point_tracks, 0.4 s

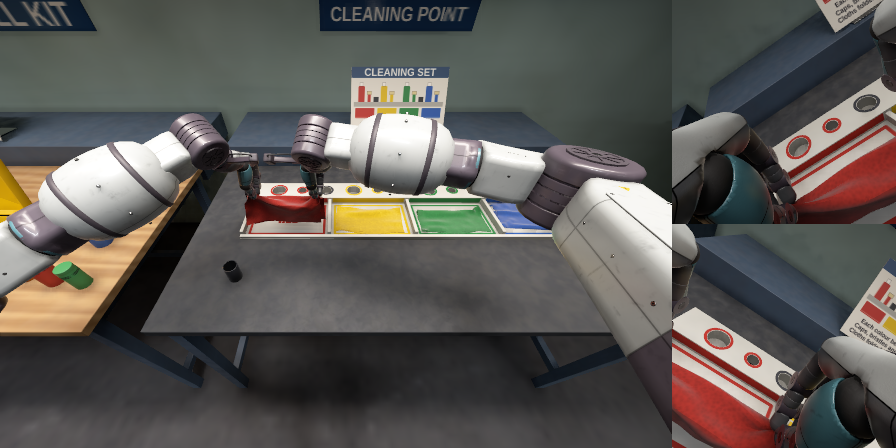R -65 -93 723, 0 69 72, 0 -72 69, 0, tips 21 55 150, 31 66 153, 6 67 153. L -251 -94 725, 0 69 72, 0 72 -69, 0, tips 23 -51 151, 29 -70 153, 6 -71 153. Base. Head 0 46. Camera 634, 0 -70 -72
0: (310.6, 156.5, 0.637)
1: (313.2, 194.2, 0.716)
2: (313.6, 190.0, 0.730)
3: (0.021, 0.055, 0.150)
4: (0.031, 0.066, 0.153)
5: (0.006, 0.067, 0.153)
10: (240.5, 156.2, 0.638)
11: (251.1, 193.9, 0.718)
12: (252.7, 189.7, 0.732)
13: (0.023, -0.051, 0.151)
14: (0.029, -0.070, 0.153)
15: (0.006, -0.071, 0.153)
base: (0.000, 0.000, 0.000)
head: (-0.001, 0.799)

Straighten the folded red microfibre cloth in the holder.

0: (316.5, 167.4, 0.600)
1: (318.6, 205.9, 0.680)
2: (318.9, 201.3, 0.694)
3: (0.023, 0.066, 0.146)
4: (0.029, 0.057, 0.149)
5: (0.006, 0.065, 0.152)
10: (241.6, 167.1, 0.602)
11: (252.6, 205.5, 0.681)
12: (254.3, 200.9, 0.695)
13: (0.024, -0.064, 0.146)
14: (0.029, -0.061, 0.150)
15: (0.006, -0.066, 0.151)
head: (0.001, 0.799)
